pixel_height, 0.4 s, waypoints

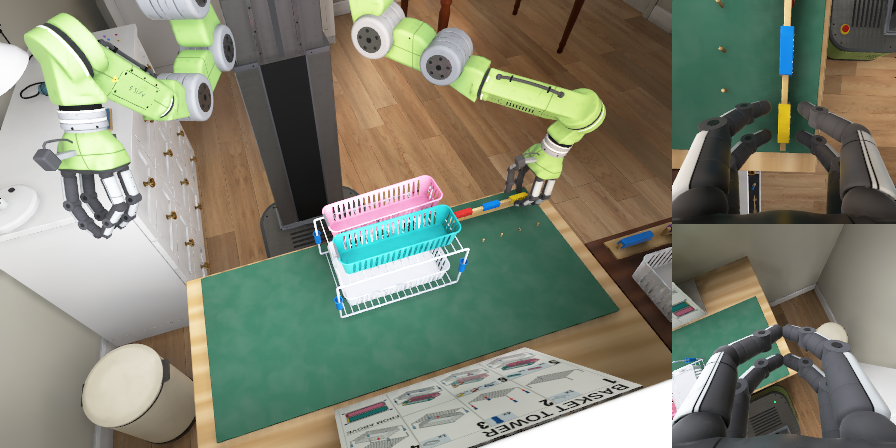R -398 485 374, -6 85 -52, -99 0 11, 0, tips 19 -8 146, 18 5 146, -18 6 146, -18 -8 146. L 410 823 671, -25 97 -8, -29 0 96, 28, tips 18 22 147, 18 -22 147, -18 -22 146, -18 22 146. Base. Camera 870, -6 80 59, 100 8 0

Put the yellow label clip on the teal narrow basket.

R107224385500500500501t500503499i500496498m500497499r500503498 L517195040500500500487t500492500i500507500m500506501r500494501 B500500500
